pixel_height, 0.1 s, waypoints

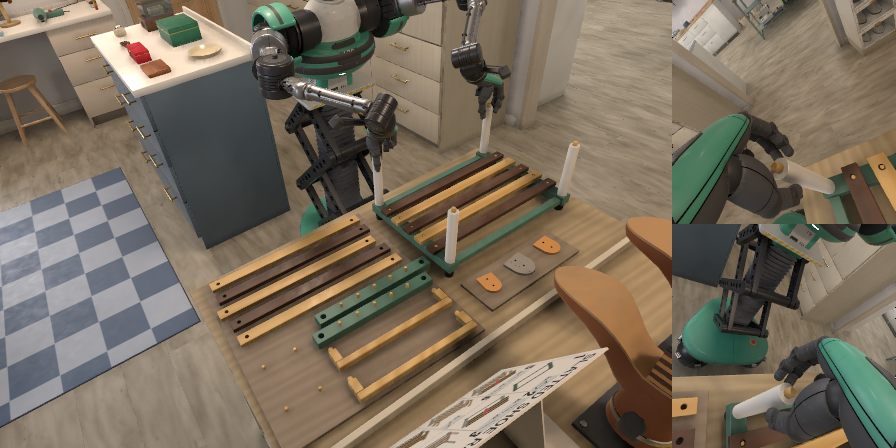R 36 649 1000, 0 100 1, 2 -1 100, 32, tips 15 23 124, 23 70 126, 6 71 126, -10 40 66, -21 39 59. L 375 651 1213, 1 100 1, -75 1 -66, 32, tips 15 -23 125, 24 -70 125, 6 -70 125, -10 -41 66, -22 -39 59. Base. Camera 839, -7 65 76, 99 11 0

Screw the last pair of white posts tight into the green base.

R375161189499495501501t500500500i500499500m500499499r500500500l499500500 L487110189500495500499t500500500i500501500m500500500r500500500l500500500 B500500500
